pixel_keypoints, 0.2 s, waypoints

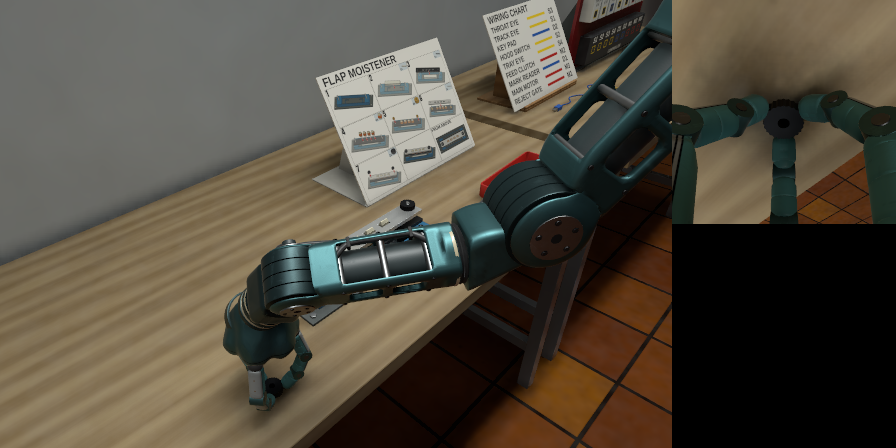R -91 228 688, 5 82 57, 79 32 -52, 26, tips 0 -22 151, 18 10 152, -18 11 152. Base. Camera 590, -5 -82 -56

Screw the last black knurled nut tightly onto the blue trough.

R424649500428730494443745507t500510496i487492494m513493494 B500500500
